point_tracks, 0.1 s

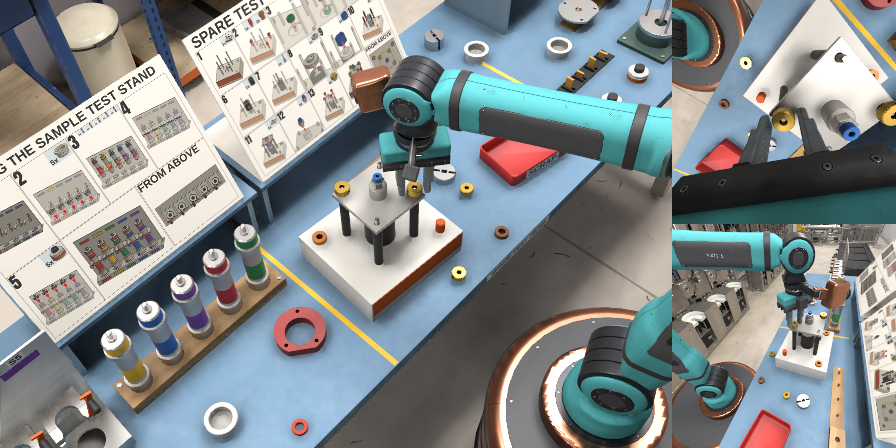R 136 -66 1295, 8 60 80, -99 12 1, 33. Camera 1216, -7 -59 -80
0: (413.7, 137.7, 1.199)
1: (428.4, 183.2, 1.295)
2: (398.1, 186.9, 1.295)

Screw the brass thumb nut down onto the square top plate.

0: (414.3, 137.5, 1.199)
1: (423.9, 176.6, 1.305)
2: (402.5, 193.4, 1.286)
